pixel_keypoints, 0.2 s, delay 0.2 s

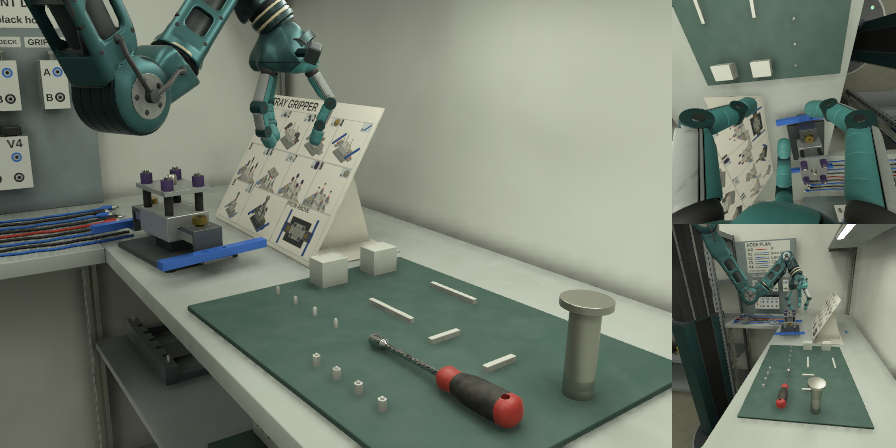R -76 -130 969, -1 97 26, -100 -1 0, 61, tips 0 -44 152, 31 18 151, -31 18 151. Base. Camera 361, 0 -97 -26

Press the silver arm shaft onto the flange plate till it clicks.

R511219442544353435478350452t500499501i508504502m492505502 B500500500
